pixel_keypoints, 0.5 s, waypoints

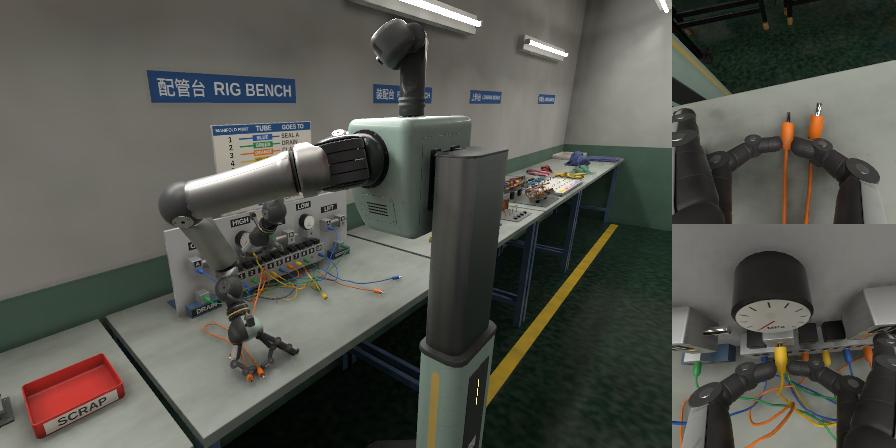R -290 108 1284, -42 63 65, 71 -22 67, 9, tips 0 -17 130, 23 97 134, 0 10 132, -23 104 128. L -193 377 932, 44 85 -29, -85 28 -45, 8, tips 0 16 129, 23 -97 134, 0 -9 131, -23 -98 133. Base. Camera 637, -2 -96 -29

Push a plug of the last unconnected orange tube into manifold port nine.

R431517497416551494426545500t500496499i500504497m500507499r500499501 L408652500421719502429714498t500491495i500501500m500514491r500506505 B500500500
